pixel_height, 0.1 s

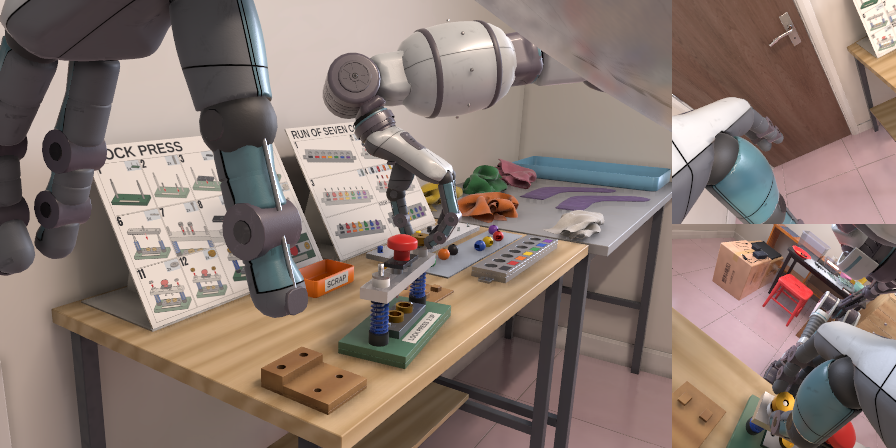R 136 247 935, 0 100 2, 88 1 -47, 20, tips 22 38 153, 33 78 154, 9 80 154. L -86 81 269, 0 100 0, 88 0 -47, 119, tips 22 14 152, 30 -130 154, 6 -130 154. Base. Camera 387, 0 24 97, 100 -2 0

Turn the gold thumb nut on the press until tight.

R420231141499555500485t501514496i499496499m499492497 L143248306 B500500500
